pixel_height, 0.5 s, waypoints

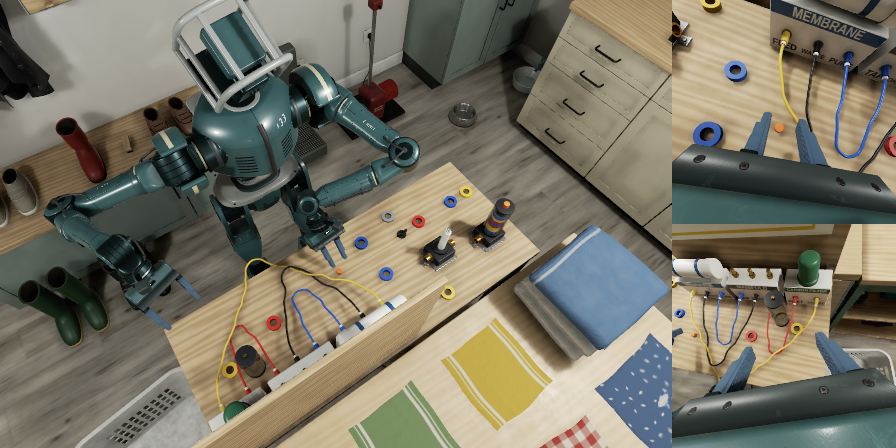R -390 995 332, 52 77 -39, -60 0 -80, 84. L -9 1177 551, 40 77 -50, -79 0 -62, 35. Base. Camera 1264, -1 87 50, 100 1 0

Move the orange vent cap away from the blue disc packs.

R180309268 L342245150500507500542
